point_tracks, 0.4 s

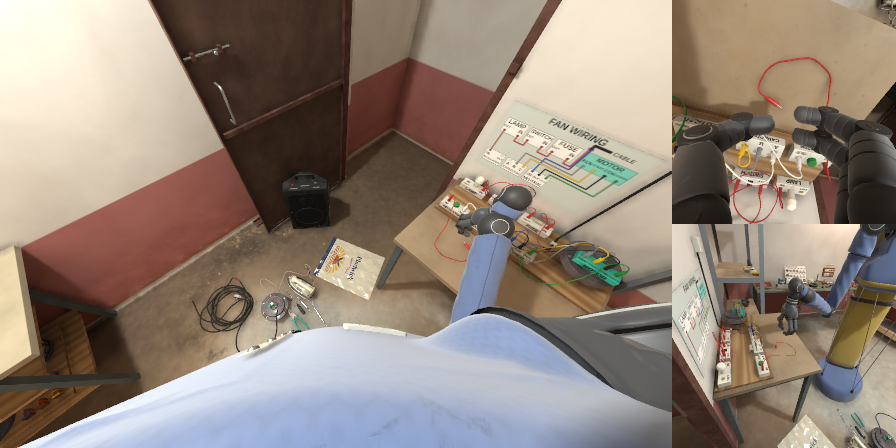R 534 42 873, 10 43 90, -83 -46 31, 21, tips 0 -23 159, 15 21 160, -15 21 160. Base. Camera 1675, 0 -54 -84
0: (487.8, 220.3, 0.765)
1: (477.5, 236.4, 0.866)
2: (466.7, 231.4, 0.879)
3: (0.000, -0.023, 0.159)
4: (0.015, 0.021, 0.160)
5: (-0.015, 0.021, 0.160)
base: (0.000, 0.000, 0.000)

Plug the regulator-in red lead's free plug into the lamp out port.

0: (491.4, 224.5, 0.803)
1: (479.9, 236.9, 0.910)
2: (469.9, 238.3, 0.910)
